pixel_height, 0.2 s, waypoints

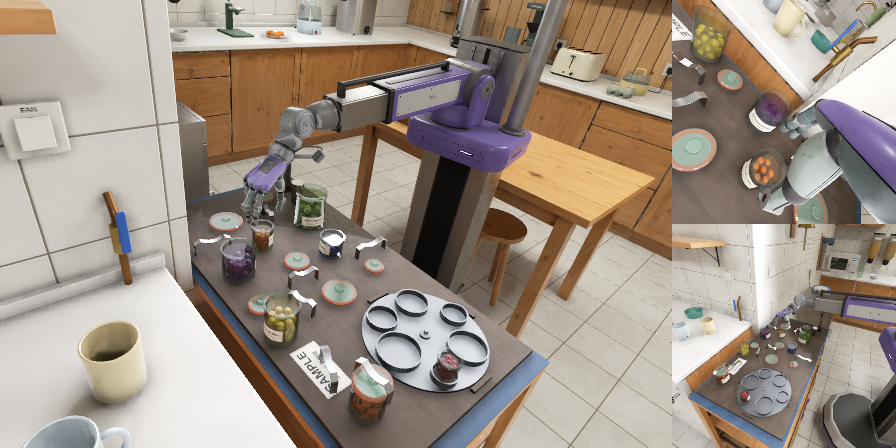R -110 549 877, 0 100 0, -62 0 -78, 75, tips 15 3 122, 24 92 122, 6 92 123, -9 31 78, -18 32 70. Base. Camera 674, 6 54 84, 99 -11 0

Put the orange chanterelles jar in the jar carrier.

R262212118501501500501t500500500i500500500m500500500r500500499l500500501 B500500500
